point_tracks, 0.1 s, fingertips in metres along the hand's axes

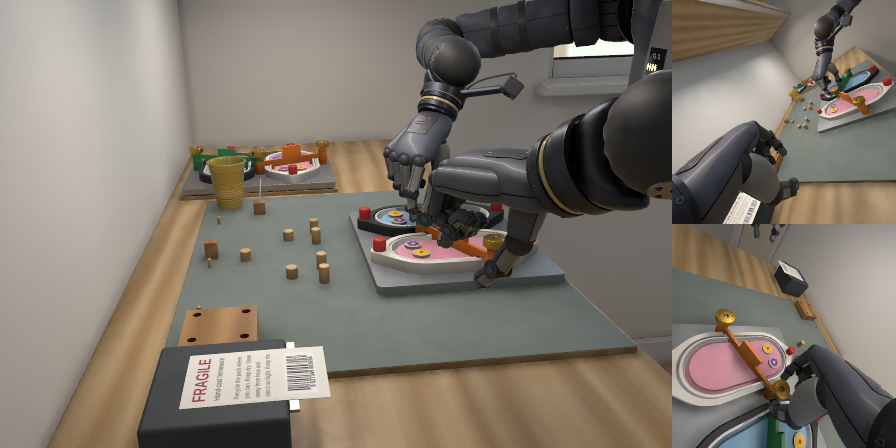R 127 -23 921, 3 94 34, -65 28 -71, 20, tips 15 22 124, 15 70 126, 7 44 65, -10 41 57, -22 41 52. L 114 26 556, -20 75 63, 51 63 -59, 22, tips 15 -21 124, 15 -72 125, 6 -43 74, -10 -40 66, -22 -39 59. Base. Camera 360, -3 -94 -33
0: (423.7, 125.4, 0.880)
1: (429.4, 203.7, 0.935)
2: (414.3, 210.9, 0.907)
3 thumb: (0.015, 0.022, 0.124)
4 index: (0.015, 0.070, 0.126)
5 middle: (0.007, 0.044, 0.065)
6 ring: (-0.010, 0.041, 0.057)
7 little: (-0.022, 0.041, 0.052)
10: (516.7, 138.8, 0.481)
11: (479.8, 269.0, 0.544)
12: (449.8, 237.6, 0.568)
13 thumb: (0.015, -0.021, 0.124)
14 index: (0.015, -0.072, 0.125)
15 middle: (0.006, -0.043, 0.074)
16 ring: (-0.010, -0.040, 0.066)
17 little: (-0.022, -0.039, 0.059)
base: (0.000, 0.000, 0.000)

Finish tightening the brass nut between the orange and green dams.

0: (423.3, 124.7, 0.880)
1: (424.7, 202.6, 0.938)
2: (419.2, 211.0, 0.903)
5 middle: (0.007, 0.044, 0.071)
6 ring: (-0.010, 0.040, 0.062)
7 little: (-0.021, 0.039, 0.058)
10: (516.7, 139.5, 0.480)
11: (479.8, 269.7, 0.543)
12: (449.8, 238.3, 0.568)
13 thumb: (0.015, -0.020, 0.124)
14 index: (0.016, -0.073, 0.125)
15 middle: (0.006, -0.044, 0.074)
17 little: (-0.021, -0.039, 0.060)
base: (0.000, 0.000, -0.001)
